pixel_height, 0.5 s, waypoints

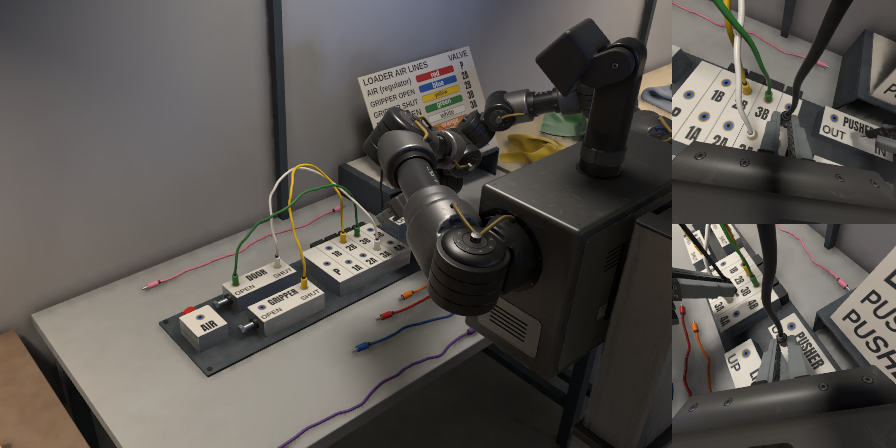R 211 883 1583, -67 71 -23, -32 0 95, 12. L 118 883 1462, -53 71 47, 66 0 75, 12. Base. Camera 1002, 0 53 85, 100 0 0

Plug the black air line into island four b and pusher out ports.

R416191117500500500488 L383215118500500500488 B500500500
